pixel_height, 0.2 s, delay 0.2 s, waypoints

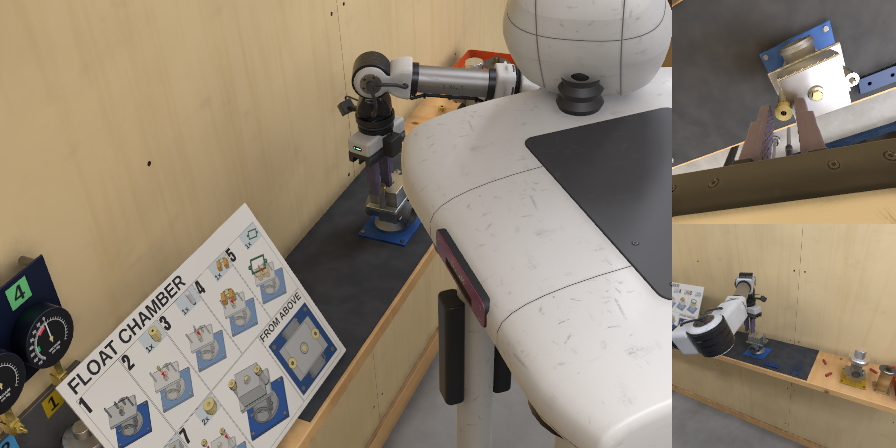R -4 883 1354, 0 100 0, 62 0 78, 24. Base. Camera 1004, -6 58 81, 100 10 0

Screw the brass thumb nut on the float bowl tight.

R380183121499461500476 B500500500
